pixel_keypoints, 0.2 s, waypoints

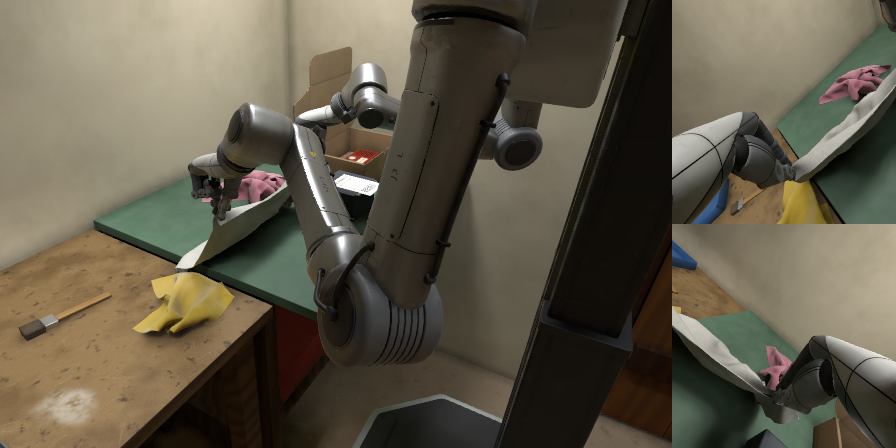R -73 -151 1063, -18 81 56, -92 -34 21, 0, tips 17 42 135, 18 56 136, 7 48 68, -11 46 61. L -219 -26 835, -18 80 57, 73 49 -47, 0, tips 17 -42 135, 18 -57 136, 7 -49 68, -11 -47 60. Base. Camera 1350, 3 -87 -50

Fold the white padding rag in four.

R481340499478413498469408499t504532486i505469485m500499500r500499501 L391404499391492499385485499t504468485i506530485m500501501r500501500 B500500500
